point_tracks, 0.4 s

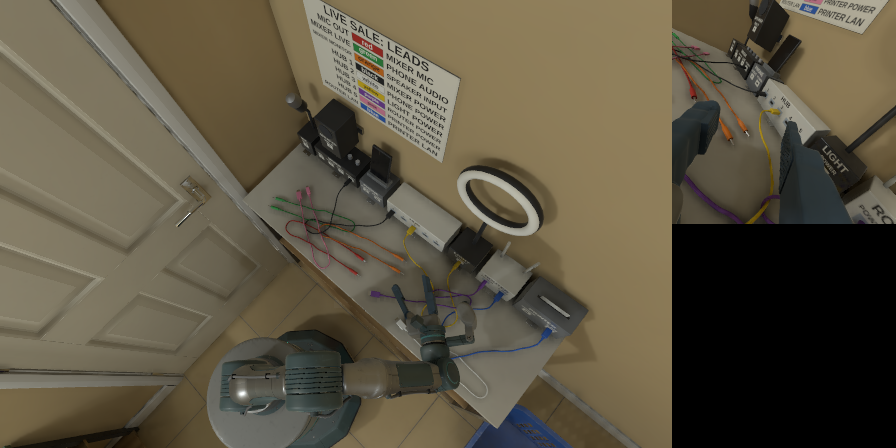R 242 159 1089, -4 -85 52, 91 -25 -34, 70. Base. Camera 2046, -14 -37 -92
0: (429.5, 322.7, 1.027)
1: (406.6, 283.3, 1.105)
2: (438.5, 276.8, 1.074)
base: (0.000, 0.000, 0.000)

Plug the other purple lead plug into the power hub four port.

0: (422.3, 311.8, 1.042)
1: (383.2, 291.8, 1.119)
2: (406.2, 270.1, 1.113)
